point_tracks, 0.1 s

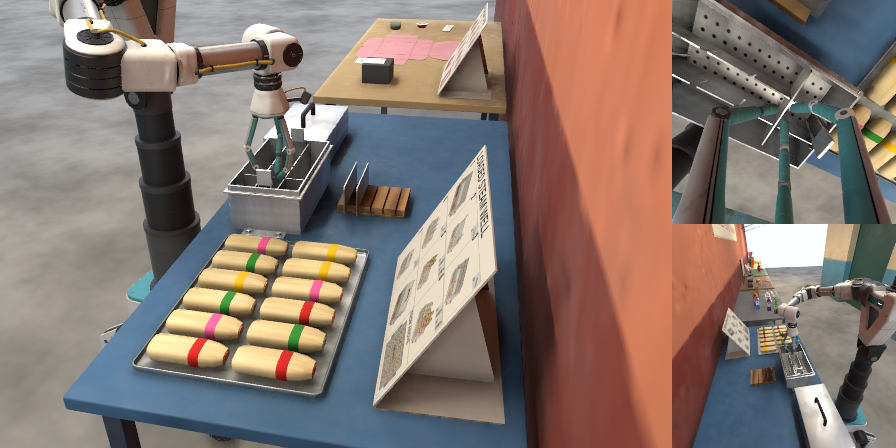R -140 -116 1399, 2 86 50, -22 49 -84, 21, tips 0 -16 199, 15 9 199, -14 9 199. Base. Camera 689, -1 -87 -49
0: (270.1, 122.8, 1.338)
1: (276.5, 168.7, 1.416)
2: (271.1, 176.2, 1.382)
3: (0.000, -0.016, 0.199)
4: (0.015, 0.009, 0.199)
5: (-0.014, 0.009, 0.199)
base: (0.000, 0.000, 0.000)

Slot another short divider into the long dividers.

0: (276.4, 113.9, 1.333)
1: (283.5, 160.5, 1.410)
2: (276.3, 167.6, 1.377)
5: (-0.014, 0.008, 0.199)
